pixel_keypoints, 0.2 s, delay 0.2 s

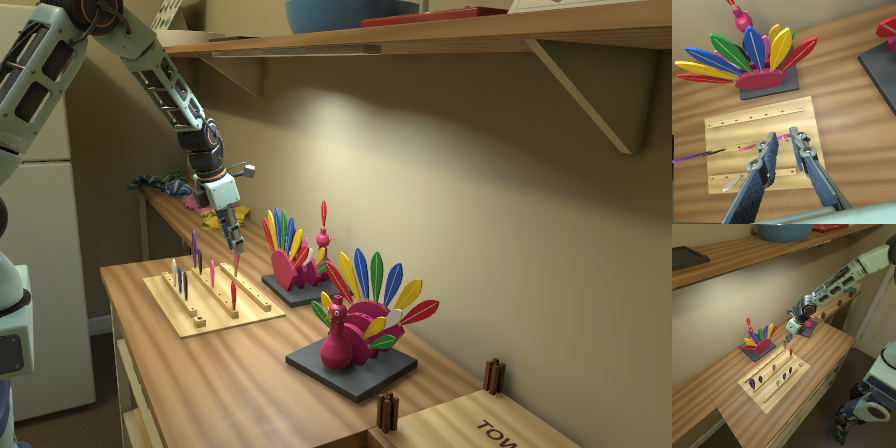R -240 45 1270, 17 83 54, 58 36 -73, 23. Base. Camera 1436, 3 -96 -27

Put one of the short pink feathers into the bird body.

R423466450431528451435533465
